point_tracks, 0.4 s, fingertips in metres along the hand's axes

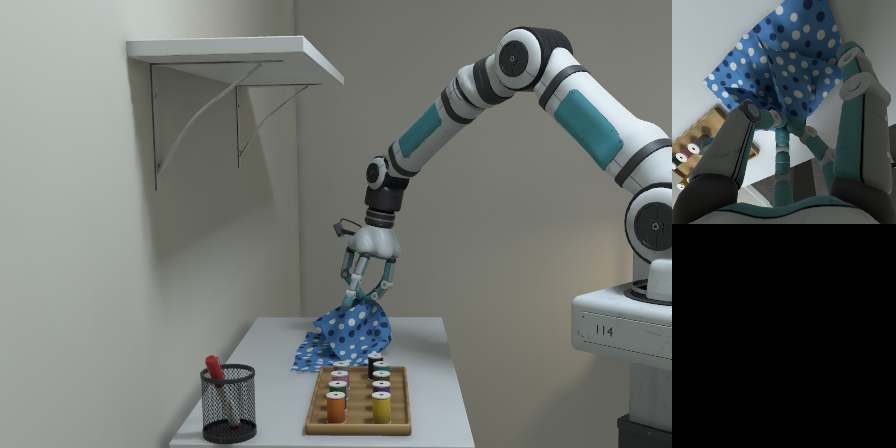R 59 148 1649, -18 97 14, 98 18 -5, 4, tips 0 -8 141, 89 -29 145, 8 7 143, -8 7 143, -100 -33 140. Camera 1410, -2 -99 -12
0: (375.1, 238.4, 1.633)
1: (358.5, 294.8, 1.650)
2: (370.0, 297.0, 1.649)
3 thumb: (0.000, -0.008, 0.141)
4 index: (0.089, -0.029, 0.145)
5 middle: (0.008, 0.007, 0.143)
6 ring: (-0.008, 0.007, 0.143)
7 little: (-0.100, -0.033, 0.140)

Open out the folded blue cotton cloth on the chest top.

0: (421.1, 246.5, 1.629)
1: (399.9, 301.6, 1.645)
2: (409.4, 304.3, 1.645)
3 thumb: (0.000, -0.007, 0.140)
4 index: (0.089, -0.029, 0.146)
5 middle: (0.004, 0.006, 0.141)
6 ring: (-0.005, 0.006, 0.141)
